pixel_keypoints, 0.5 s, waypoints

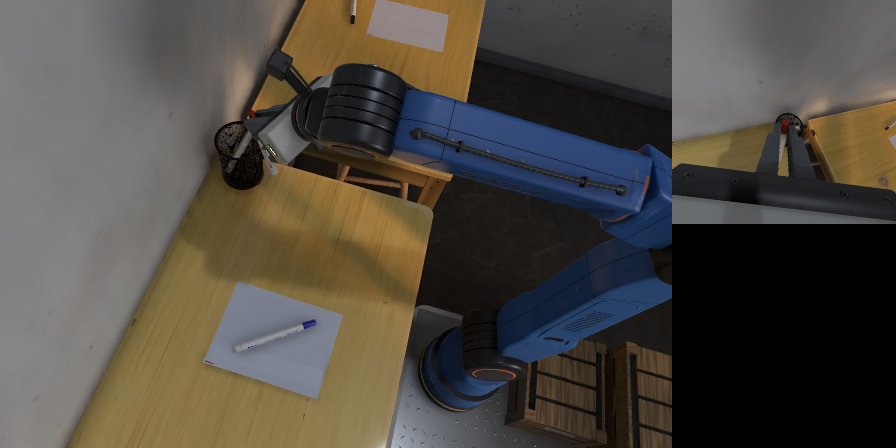R -122 -159 761, -55 -14 82, 65 -69 32, 12. Camera 891, 10 -49 -86

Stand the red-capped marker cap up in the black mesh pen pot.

R418287558384303555393292549
